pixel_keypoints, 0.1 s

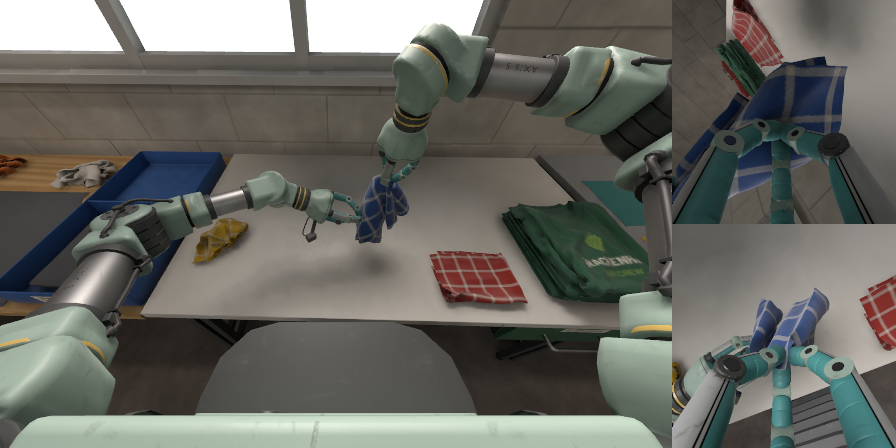R 127 -113 522, 0 44 90, 48 79 -38, 4, tips 0 -7 147, 6 8 148, -12 4 146. L 59 -19 635, 90 27 33, -43 54 72, 0, tips 0 3 146, 7 -4 146, -4 -6 145. Base. Head 0 49. Camera 1428, 0 -66 -75

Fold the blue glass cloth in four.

R567366499548417506558436492t500523485i473480477m528487480 L479469500515494514523481485t500478486i474515480m523517481 B500500500
